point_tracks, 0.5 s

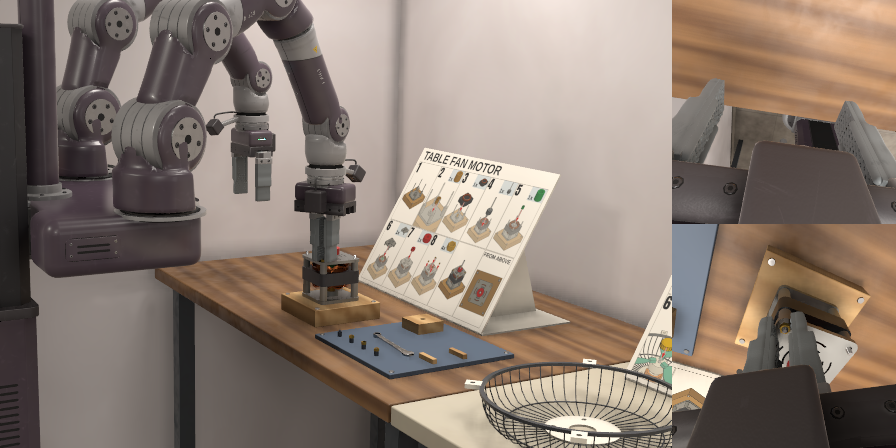R -20 51 1813, -2 98 18, -89 -10 45, 13. L -167 -65 2083, -1 98 18, 49 17 -86, 94. Base. Camera 493, 2 -98 -18
0: (324.5, 183.7, 1.791)
1: (332.0, 253.8, 1.805)
2: (315.1, 251.7, 1.820)
10: (250.4, 129.5, 2.061)
11: (262.8, 194.3, 2.034)
12: (238.6, 186.2, 2.131)
base: (0.000, 0.000, 0.000)

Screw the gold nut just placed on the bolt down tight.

0: (324.4, 183.8, 1.791)
1: (332.8, 252.6, 1.816)
2: (314.0, 253.1, 1.809)
10: (250.3, 129.5, 2.060)
11: (262.7, 194.3, 2.034)
12: (238.5, 186.2, 2.131)
